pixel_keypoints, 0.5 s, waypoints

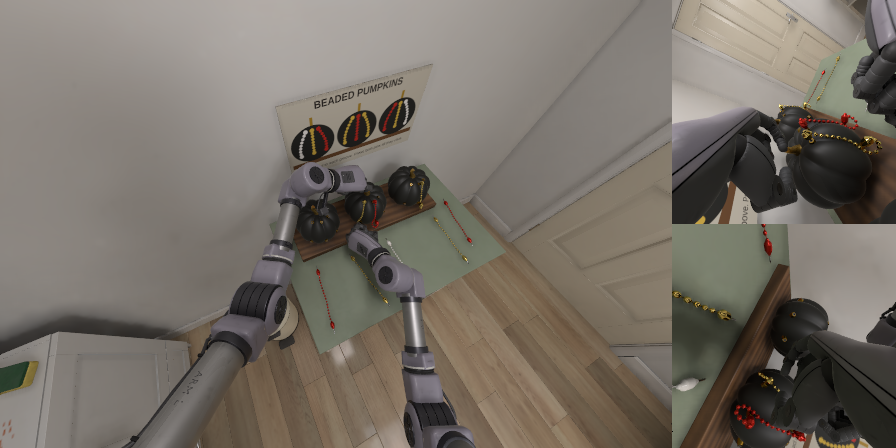R 94 21 755, 25 -55 80, -97 -17 18, 11, tips 15 28 109, 22 65 110, 5 44 74, -11 40 66, -27 38 60. L 65 -113 743, 15 2 99, -97 20 14, 11, tips 15 -28 108, 22 -64 110, 5 -43 74, -11 -40 66, -27 -38 59. Base. Head 0 60. Camera 1592, 0 -50 -87

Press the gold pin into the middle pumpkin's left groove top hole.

R521543500533509499521507502t500499500i499500500m500500500r500500500l500500500 L520455483515460487528461485t500501500i500500500m500500500r500500500l500500500 B500500500
